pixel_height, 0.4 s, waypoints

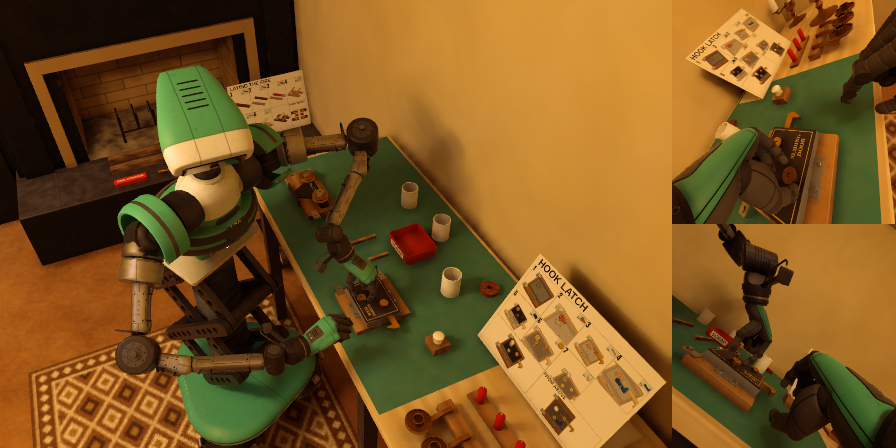R -15 1312 1007, 61 68 39, 57 -73 37, 20, tips 15 22 124, 15 71 125, 6 43 74, -10 40 66, -21 40 59. L 38 1331 1147, -1 100 1, -92 -1 39, 17, tips 15 -24 125, 15 -69 125, 6 -43 74, -10 -40 66, -21 -39 60. Base. Camera 1389, -2 68 74, 100 3 0

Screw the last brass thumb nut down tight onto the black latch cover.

R343330077500500500499t500501500i500500500m500500499r500500500l499500499 L361294059500507500490t500495500i500507500m500500500r500500499l500500499
